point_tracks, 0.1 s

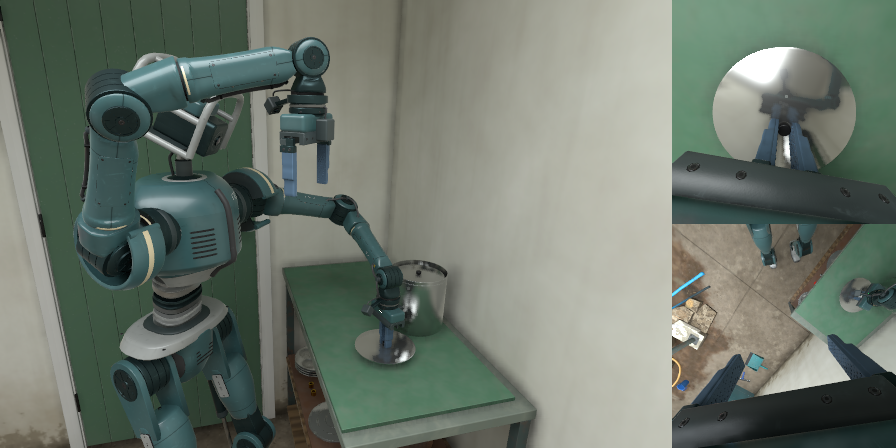R -51 -74 745, -2 95 30, 41 -26 87, 110. L 148 350 1231, -2 96 29, -44 -27 85, 16. Base. Camera 1536, 2 -95 -30
0: (306.6, 113.0, 0.709)
1: (288.2, 188.6, 0.688)
2: (322.4, 175.9, 0.802)
10: (386.8, 304.4, 1.196)
11: (381.3, 337.4, 1.246)
12: (387.9, 343.6, 1.216)
base: (0.000, 0.000, 0.000)

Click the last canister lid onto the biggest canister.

0: (306.3, 112.8, 0.709)
1: (287.9, 188.4, 0.688)
2: (322.1, 175.7, 0.802)
10: (387.8, 291.5, 1.183)
11: (383.6, 326.7, 1.227)
12: (387.3, 330.0, 1.210)
